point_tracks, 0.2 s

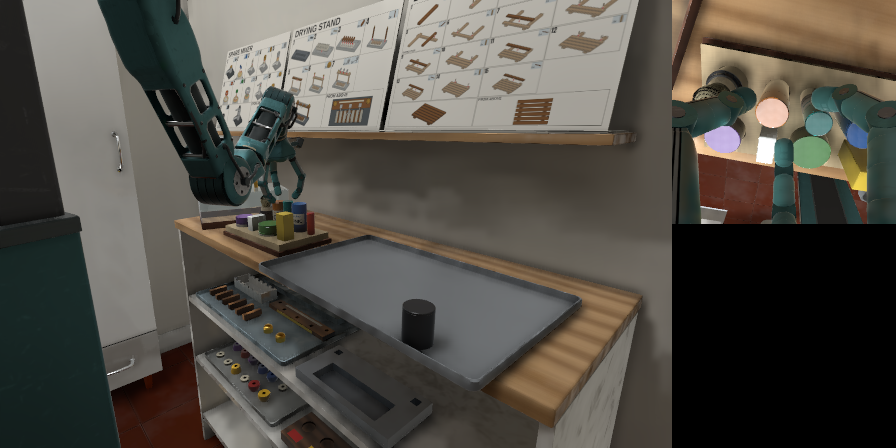R -144 -79 1000, 7 93 37, 40 32 -86, 52, tips 0 -34 152, 30 17 152, -30 17 152. Camera 287, -1 -97 -25
0: (274.9, 147.8, 0.956)
1: (277.0, 189.8, 1.031)
2: (284.6, 196.5, 0.969)
3: (0.000, -0.034, 0.152)
4: (0.030, 0.017, 0.152)
5: (-0.030, 0.017, 0.152)

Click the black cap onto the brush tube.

0: (284.0, 137.6, 0.929)
1: (286.4, 181.6, 1.005)
2: (293.3, 187.9, 0.941)
5: (-0.029, 0.017, 0.152)
